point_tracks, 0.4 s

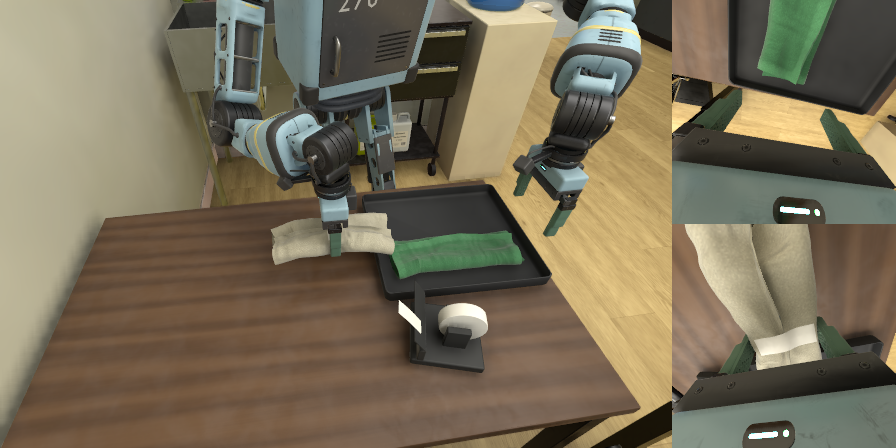R -6 21 746, 2 70 71, -11 -71 70, 79. L 403 -30 737, 2 71 70, -14 -70 71, 110. Base. Camera 623, -2 -71 -70
0: (330.7, 188.4, 0.660)
1: (334.9, 251.7, 0.711)
2: (329.6, 216.5, 0.781)
10: (557.8, 159.1, 0.652)
11: (517.9, 188.2, 0.783)
12: (551.4, 231.1, 0.691)
base: (0.000, 0.000, 0.000)

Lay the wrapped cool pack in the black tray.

0: (377.9, 172.1, 0.692)
1: (378.6, 233.0, 0.745)
2: (369.8, 202.2, 0.811)
10: (557.9, 158.9, 0.652)
11: (517.9, 188.1, 0.782)
12: (551.4, 231.0, 0.691)
